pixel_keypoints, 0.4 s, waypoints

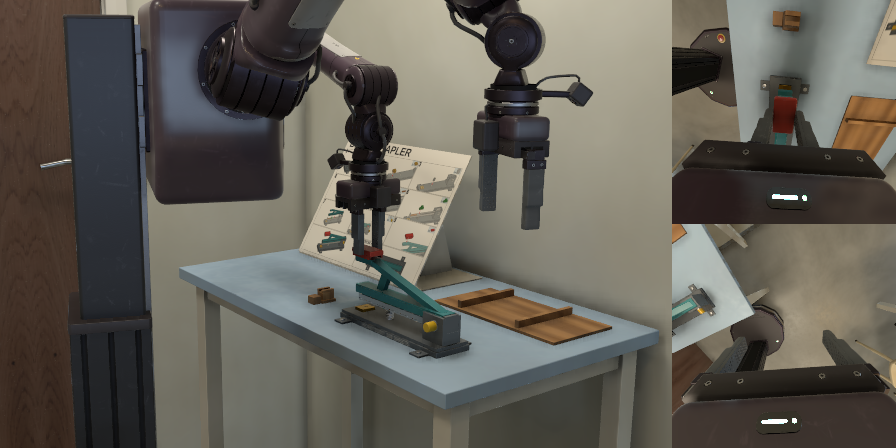R 216 -17 1132, 0 98 21, 26 20 -94, 110. L 57 40 1609, 0 98 20, 82 -12 57, 30. Base. Camera 506, 0 -98 -21

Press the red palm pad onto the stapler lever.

R674335500648464500694493500 L531430500535528494525530505 B500500500
